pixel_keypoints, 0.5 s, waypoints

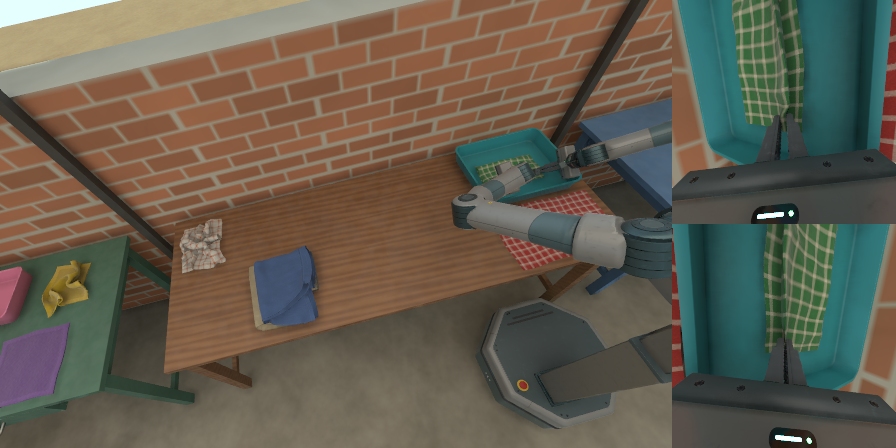R 940 -247 1447, -14 6 99, -18 -98 3, 3. L 717 -187 1438, 9 0 100, 32 95 -3, 11. Base. Camera 1198, -11 -55 -83

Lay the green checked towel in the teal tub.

R725409500703424500702413500 L667432499657445499654431499 B500499500
